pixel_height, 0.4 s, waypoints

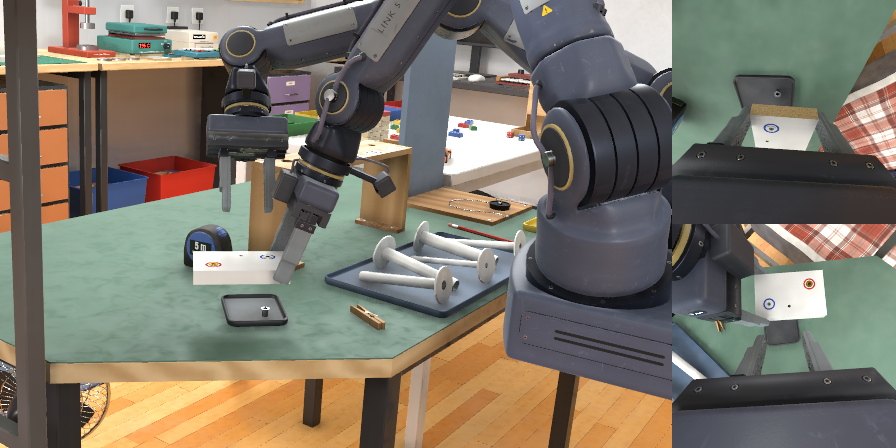R -102 283 1118, 10 84 -54, -98 0 -18, 46. L -49 339 1037, -34 94 -6, 16 -1 -99, 80. Camera 422, 2 26 96, 100 -7 0

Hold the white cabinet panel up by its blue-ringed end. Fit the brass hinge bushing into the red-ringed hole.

R268181156500500500504 L243262082500464501490
